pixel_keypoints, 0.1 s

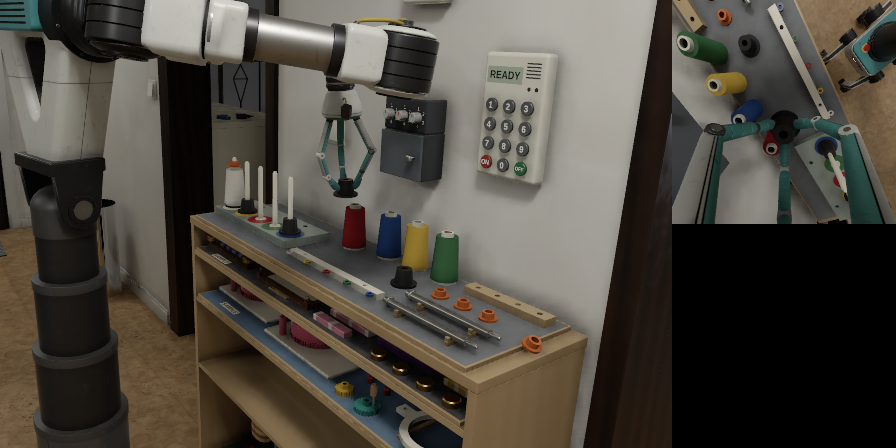R 21 -88 1349, 5 94 34, -91 -9 39, 30, tips 0 -22 198, 19 11 199, -17 11 199. Base. Camera 477, 3 -96 -28

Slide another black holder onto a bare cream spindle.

R483340535493420536479418532t500512497i485489495m515491495 B500500500
